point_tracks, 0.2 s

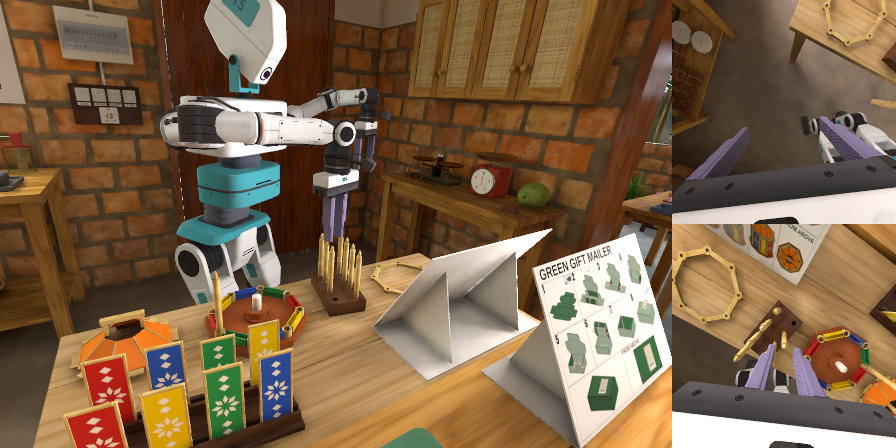R -7 27 873, -6 93 35, -61 25 -76, 34. L 111 -245 1358, -6 94 35, -44 29 -85, 128. Base. Camera 538, 6 -94 -35
0: (335.1, 188.9, 0.831)
1: (338.6, 230.6, 0.893)
2: (326.0, 236.1, 0.853)
10: (364.7, 132.5, 1.316)
11: (355.1, 165.5, 1.295)
12: (368.5, 160.5, 1.421)
base: (0.000, 0.000, 0.000)

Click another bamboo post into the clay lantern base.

0: (334.9, 193.1, 0.835)
1: (338.3, 234.4, 0.897)
2: (325.8, 240.1, 0.856)
